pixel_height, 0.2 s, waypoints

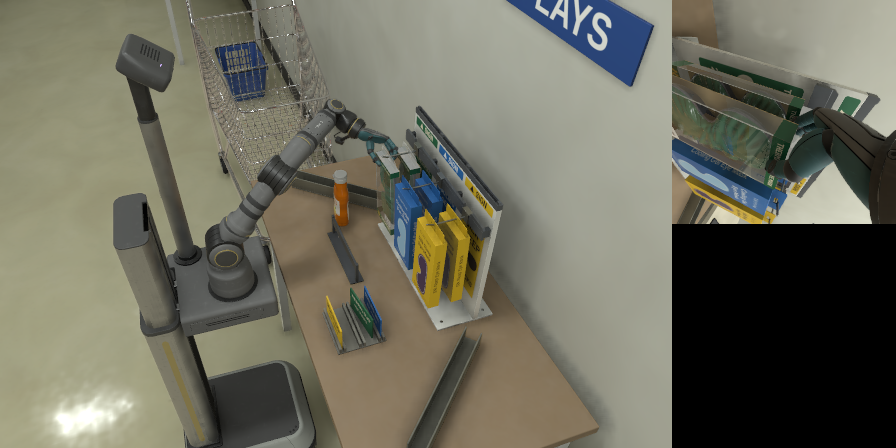R 121 1024 1379, 30 55 -78, 94 -5 33, 26, tips 12 19 104, 19 58 105, 6 58 105. Base. Camera 1344, -2 68 73, 100 3 0

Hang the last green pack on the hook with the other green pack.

R384161318500500500501t500499500i500501500m500501500 B500500500
